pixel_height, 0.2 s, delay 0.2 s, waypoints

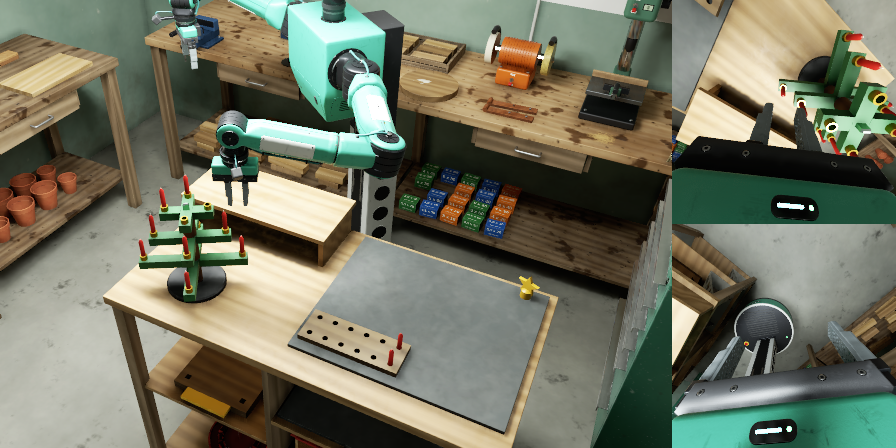R -476 951 2087, 0 100 0, -41 0 91, 110. L -228 999 1345, -1 100 0, -100 -1 -1, 28. Base. Camera 1319, 1 62 78, 100 -2 0

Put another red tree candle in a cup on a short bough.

R189057368500500500500 L270221288500503499500 B500500500
